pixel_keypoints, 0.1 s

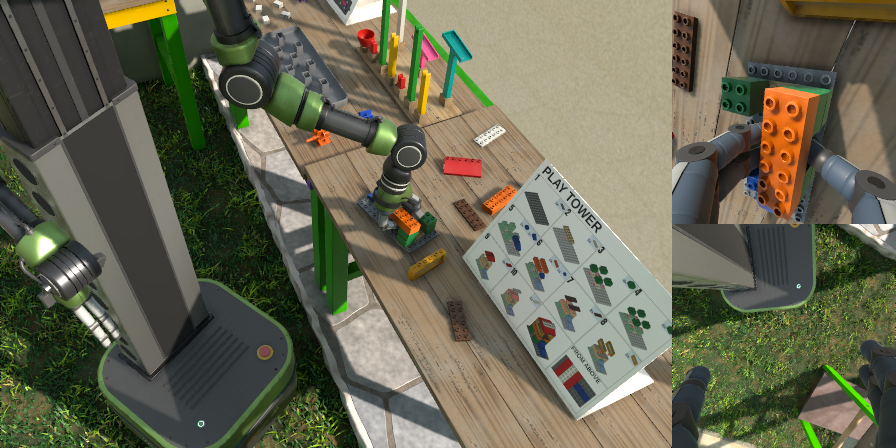R -485 179 1206, 0 62 79, 80 47 -37, 126, tips 0 -75 146, 12 74 147, -12 74 147. L 151 -13 1447, 25 42 87, -73 67 -11, 20, tips 0 19 145, 12 -18 147, -12 -18 147. Base. Camera 1942, 0 -62 -79

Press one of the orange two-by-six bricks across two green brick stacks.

Ri500500500m500500500 L551459501558500502568484500t500499500i500499499m500501500 B500500500
